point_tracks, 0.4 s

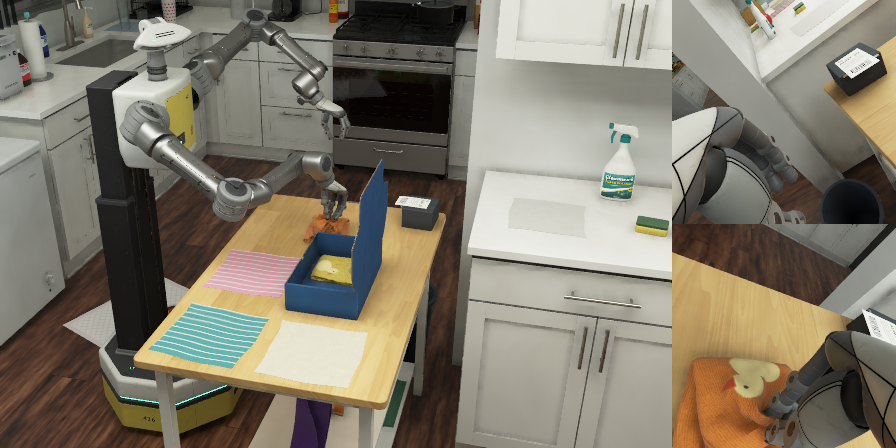R -20 -31 2662, -10 93 34, 68 -19 71, 0, tips 17 40 135, 26 54 136, 7 56 136, -11 51 131. L -1 -336 2962, 9 90 43, -97 -1 22, 26, tips 15 -29 134, 25 -72 136, 7 -72 135, -11 -72 131. Base. Camera 1245, 0 -89 -45
0: (332.9, 180.8, 2.620)
1: (327.3, 214.6, 2.654)
2: (331.3, 213.6, 2.669)
3: (0.017, 0.040, 0.135)
4: (0.026, 0.054, 0.136)
5: (0.007, 0.056, 0.136)
6: (-0.011, 0.051, 0.131)
10: (332.0, 104.8, 2.911)
11: (328.8, 135.2, 2.968)
12: (340.6, 135.0, 2.957)
13: (0.015, -0.029, 0.134)
14: (0.025, -0.072, 0.136)
15: (0.007, -0.072, 0.135)
16: (-0.011, -0.072, 0.131)
base: (0.000, 0.000, 0.000)

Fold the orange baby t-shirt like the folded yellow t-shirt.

0: (329.1, 182.5, 2.609)
1: (324.8, 216.5, 2.645)
2: (328.4, 215.1, 2.660)
3: (0.019, 0.053, 0.131)
4: (0.023, 0.046, 0.133)
5: (0.006, 0.051, 0.134)
10: (332.0, 104.9, 2.911)
11: (328.9, 135.2, 2.968)
12: (340.7, 135.1, 2.958)
